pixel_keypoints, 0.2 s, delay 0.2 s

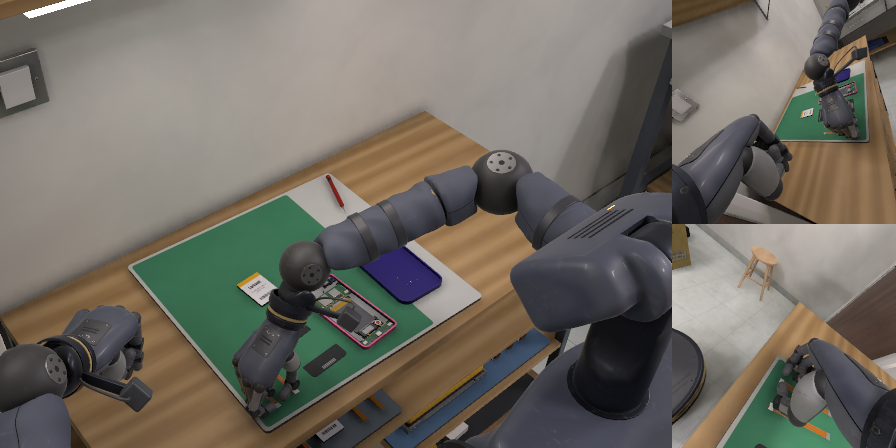R -88 268 1186, 8 77 63, -69 50 -53, 3, tips 18 34 106, 19 60 108, 7 43 74, -10 41 64, -22 40 58. L -252 175 999, 5 54 84, -24 83 -51, 0, tips 21 -44 80, 17 -48 125, 6 -44 74, -10 -40 66, -22 -39 60. Base. Camera 1796, 2 -75 -66

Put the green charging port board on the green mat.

R429683495446757496435771495t500500500i500500500m500500500r500499502l500499502 L270645500t500500500i500499500m500500500r500500500l500500501 B500500500
